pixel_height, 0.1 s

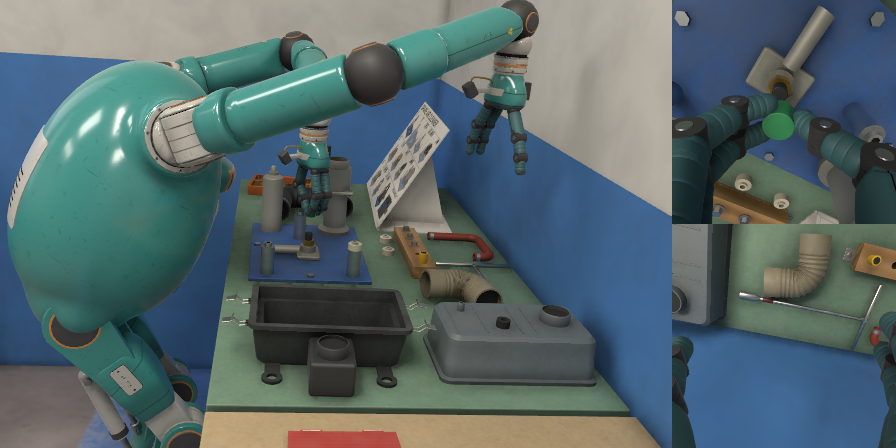R 309 271 1242, 0 100 0, -34 0 94, 126, tips 0 -75 146, 12 74 147, -12 74 147. L -25 455 1445, 0 100 1, -57 -1 82, 10, tips 0 13 144, 12 -12 145, -12 -16 146. Base. Camera 572, 2 32 95, 100 -7 0

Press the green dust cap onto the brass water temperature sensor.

R496155302t500500500i500500500m500500500 L309206117500500500490t500481491i500513495m500519492
